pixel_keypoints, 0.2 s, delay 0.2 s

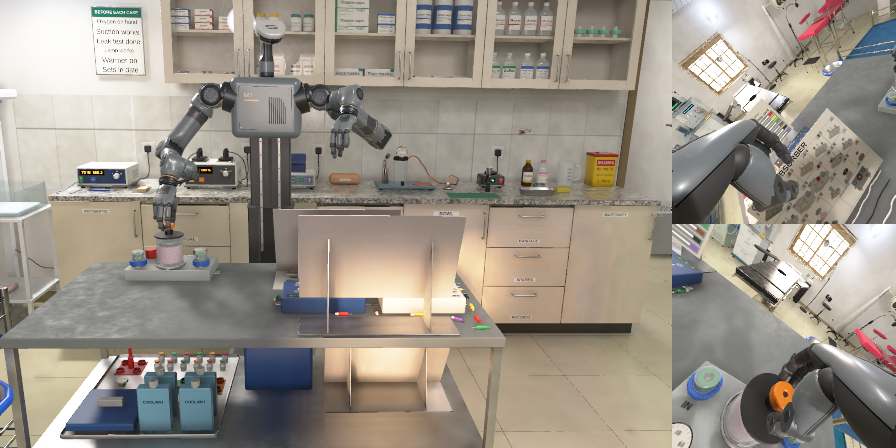R -575 2 1931, -2 97 24, -5 24 -97, 44, tips 17 16 123, 26 77 125, 6 77 125, -13 40 67. L 9 -245 1941, -1 97 23, 27 -22 94, 12, tips 17 -27 123, 25 -66 125, 6 -44 75, -13 -40 67. Base. Camera 656, 2 -97 -24

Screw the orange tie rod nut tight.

R331448499329497493336502506t500505500i500495500m500495500r500500500 L502341500503392502499394497t500500500i500500500m500500500r500500499 B500500500
